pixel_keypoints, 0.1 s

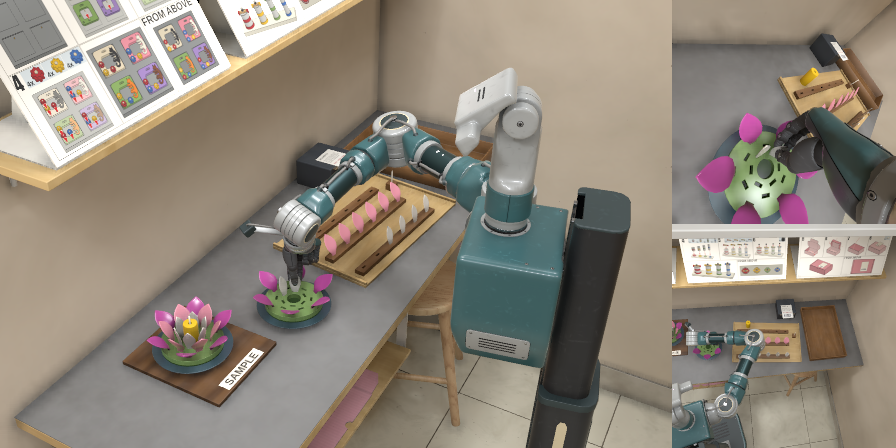R -91 118 1739, -1 88 48, 3 -48 88, 0, tips 14 41 124, 24 53 125, 6 52 125, -10 43 56, -22 42 51. Base. Camera 1125, 0 -83 -56

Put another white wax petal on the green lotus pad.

R457508500458583500458575500t500499500i500501500m500501500r500499500l501499501 B500500500
